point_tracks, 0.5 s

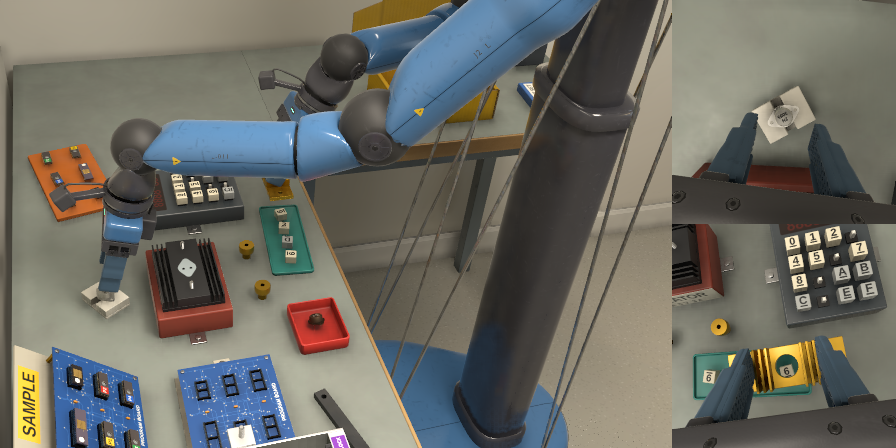R -108 -97 1371, -54 74 40, -29 -61 74, 58. L -336 69 1207, -33 77 55, -19 -62 76, 49. Base. Camera 895, 8 -78 -62
0: (308.5, 108.9, 1.323)
1: (276.2, 178.5, 1.342)
2: (265.6, 152.7, 1.399)
10: (124.0, 206.0, 1.142)
11: (109.4, 254.0, 1.234)
12: (108.5, 285.0, 1.181)
base: (0.000, 0.000, 0.000)

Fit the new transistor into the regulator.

0: (308.6, 108.7, 1.323)
1: (275.0, 175.4, 1.349)
2: (266.8, 155.3, 1.393)
10: (119.5, 209.8, 1.145)
11: (105.1, 259.4, 1.233)
12: (104.4, 286.5, 1.187)
